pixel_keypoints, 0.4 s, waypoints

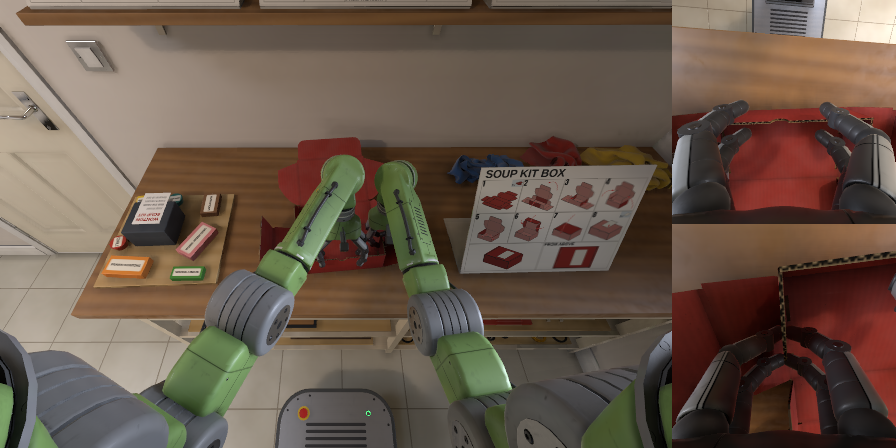R 129 44 843, -1 57 82, -100 0 -1, 0, tips 18 -6 146, 18 7 146, -18 5 145, -18 -5 145. L 12 86 752, 0 73 68, -100 3 -3, 79, tips 19 47 147, 18 -48 147, -18 -48 147, -18 47 146. Base. Head 0 55. Camera 749, 0 -57 -82

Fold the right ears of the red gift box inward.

R549487504546523503540523503t500515493i502479489m500480489r500520489 L502500506483552501523549504t500500500i500500500m500500500r500500501 B500500500
